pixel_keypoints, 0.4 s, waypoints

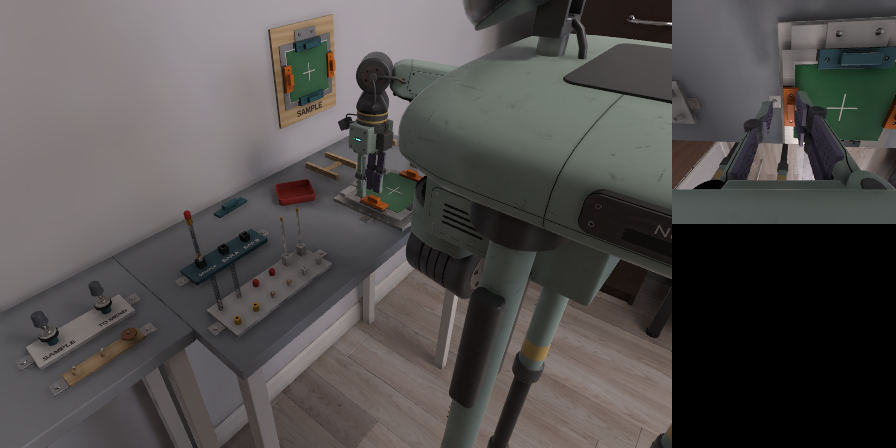R 71 -86 969, -2 85 53, 69 -38 62, 28. Base. Camera 567, -3 -82 -58

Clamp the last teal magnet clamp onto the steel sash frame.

R492354500478433508498429495 B500500500
